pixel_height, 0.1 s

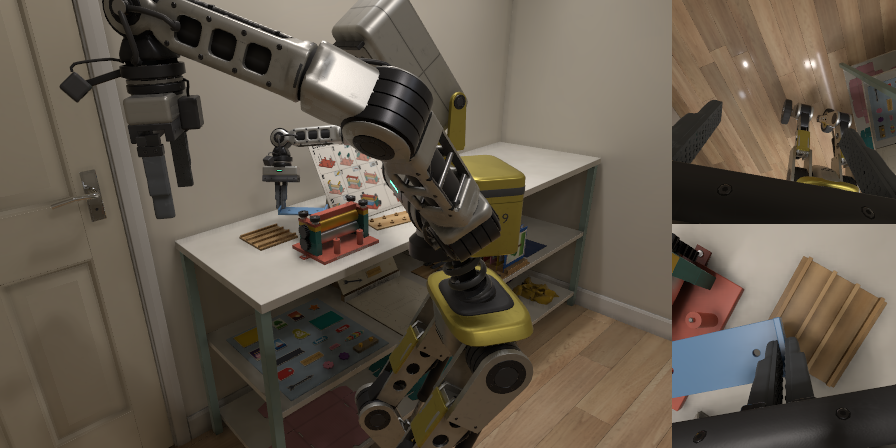R -197 513 1427, -6 94 -34, -99 -1 14, 5. L -208 180 568, 0 100 0, -10 0 99, 110. Base. Camera 622, -2 38 93, 100 5 0

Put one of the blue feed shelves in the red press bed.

R286207108500461499495 L174190442 B500500500
